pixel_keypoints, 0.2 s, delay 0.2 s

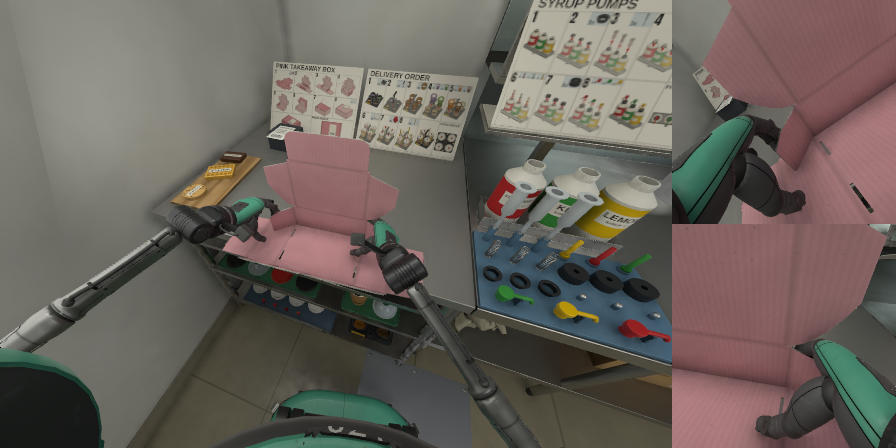R 71 44 619, -43 24 87, 40 -81 42, 76, tips 22 4 125, 22 98 125, 4 94 125, -12 91 122, -28 92 108. L -188 6 629, 21 47 86, -33 86 -39, 61, tips 15 -9 124, 23 -85 125, 7 -85 125, -9 -40 66, -21 -40 59. Base. Head 7 42. Camera 508, -1 -68 -73

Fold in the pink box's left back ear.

R550514516517551513530503516t493495500i500499500m500500500r500501500l500500500 L422476461438528472450493465t500501500i501502500m500500500r500500500l500500500 B500500500
